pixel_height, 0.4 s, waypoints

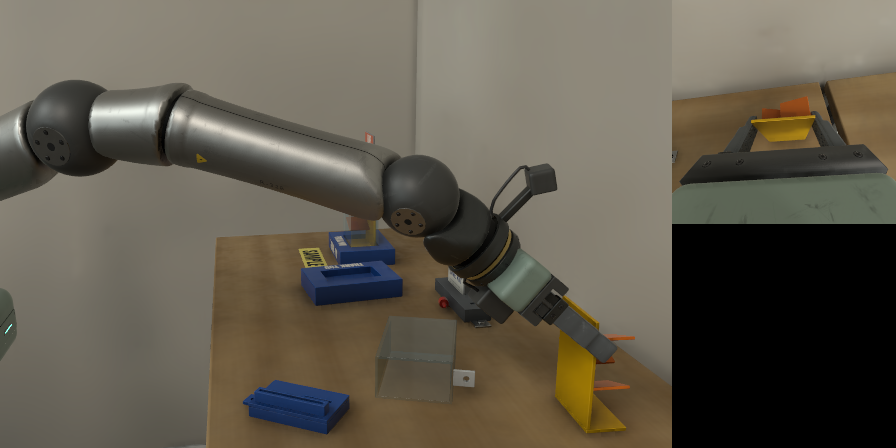R 244 276 647, 76 64 8, 11 0 -99, 75. Camera 371, 0 24 97, 100 1 0

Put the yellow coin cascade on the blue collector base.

R570300121499494502495
